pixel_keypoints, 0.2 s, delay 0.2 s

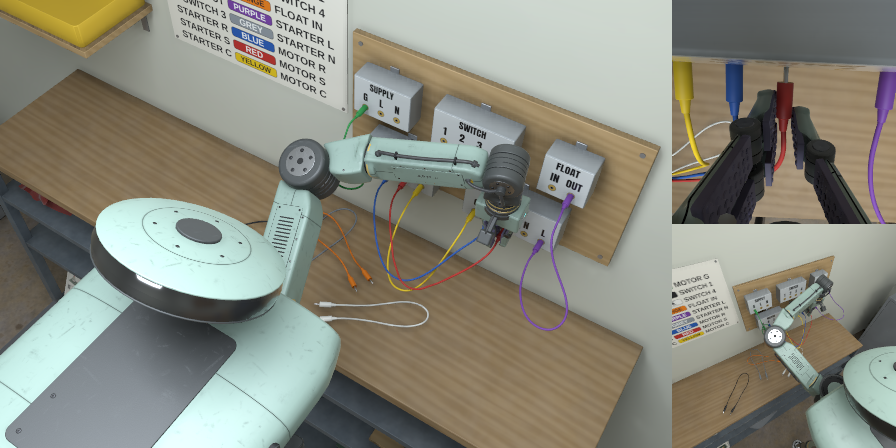R 317 25 1473, 14 46 88, 85 39 -34, 11. Base. Camera 1410, -1 -64 -77

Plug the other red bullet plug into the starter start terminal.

R667467504658509503668514505 B500500500
